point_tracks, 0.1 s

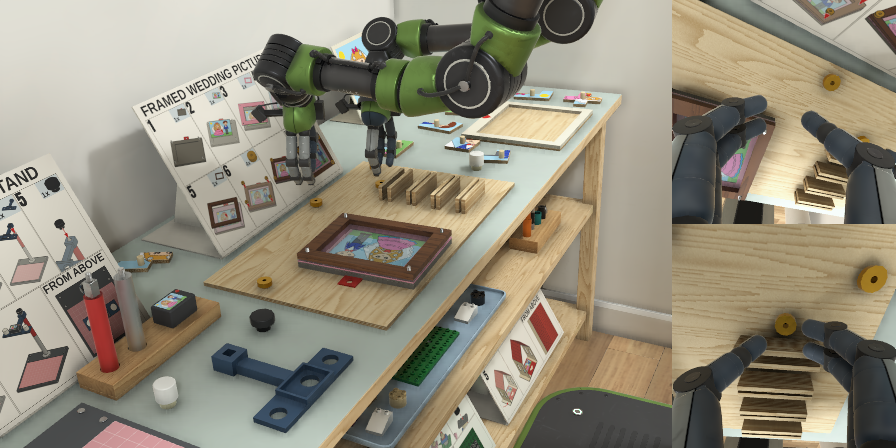R 87 -119 1652, 8 90 44, 33 -44 84, 32, tips 0 -24 145, 12 24 146, -12 24 146. L -51 -96 1507, 9 87 49, 21 -50 84, 31, tips 0 25 145, 12 -23 147, -12 -23 147. Base. Camera 684, -8 -90 -44
0: (375.8, 104.0, 1.599)
1: (375.4, 167.4, 1.630)
2: (383.0, 157.5, 1.674)
3: (0.000, -0.024, 0.145)
4: (0.012, 0.024, 0.146)
5: (-0.012, 0.024, 0.146)
10: (299.0, 107.3, 1.448)
11: (309.9, 163.5, 1.528)
12: (303.1, 176.1, 1.486)
13: (0.000, 0.025, 0.145)
14: (0.012, -0.023, 0.147)
15: (-0.012, -0.023, 0.147)
base: (0.000, 0.000, 0.000)

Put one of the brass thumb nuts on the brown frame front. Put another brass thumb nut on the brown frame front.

0: (376.1, 104.0, 1.599)
1: (375.6, 167.4, 1.630)
2: (383.2, 157.5, 1.673)
3: (0.000, -0.025, 0.145)
10: (303.9, 115.9, 1.515)
11: (315.1, 170.6, 1.591)
12: (306.6, 182.1, 1.549)
14: (0.012, -0.024, 0.147)
15: (-0.012, -0.024, 0.147)
